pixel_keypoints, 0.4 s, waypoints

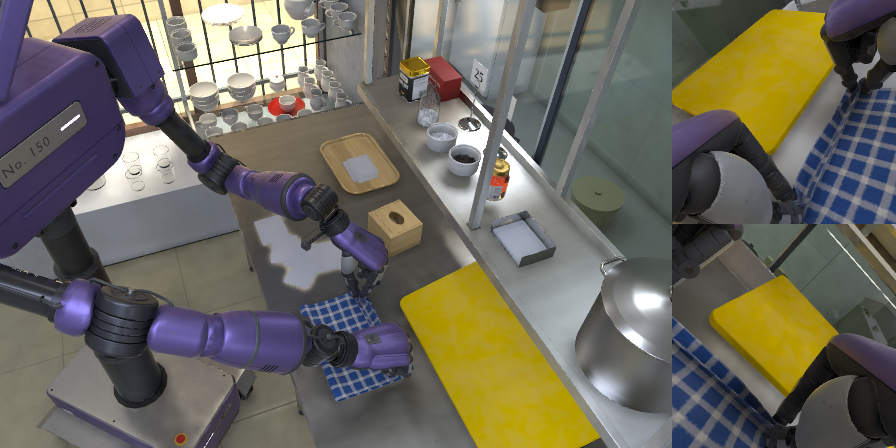R 166 405 1598, 31 66 68, 87 -48 7, 0, tips 26 68 219, 29 93 221, 11 79 109, -17 75 98, -39 73 89. L 77 214 1772, -5 78 63, -97 -19 16, 0, tips 26 -67 219, 29 -93 221, 11 -79 109, -18 -76 98, -39 -73 89. Camera 1476, -1 -69 -73

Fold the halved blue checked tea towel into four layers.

R548679500555714500561709499t502515495i502484495m500500500r500500499l501500500 L527558500520599500527601500t501483495i503516495m500500500r500500500l501500500
